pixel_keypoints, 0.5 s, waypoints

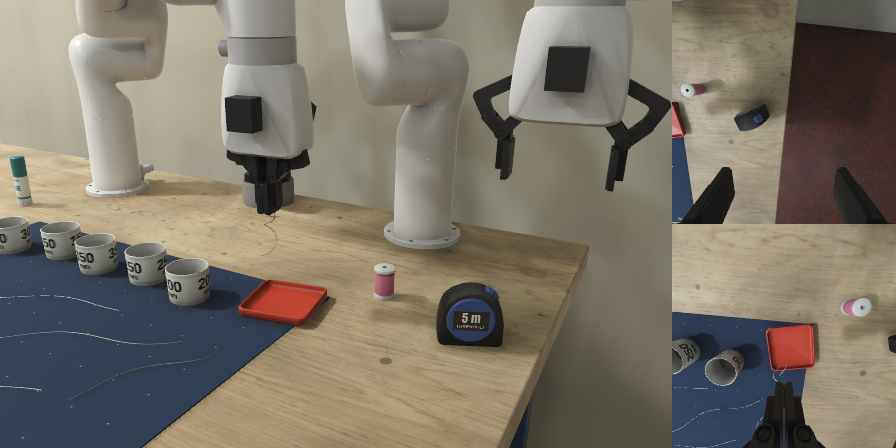R -80 -38 710, 0 94 34, 91 14 -39, 1. L 216 -53 580, 0 94 34, 91 14 -39, 89. Camera 358, 0 -94 -34

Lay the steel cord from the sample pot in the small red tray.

R443399535440539531452542534 L735227500
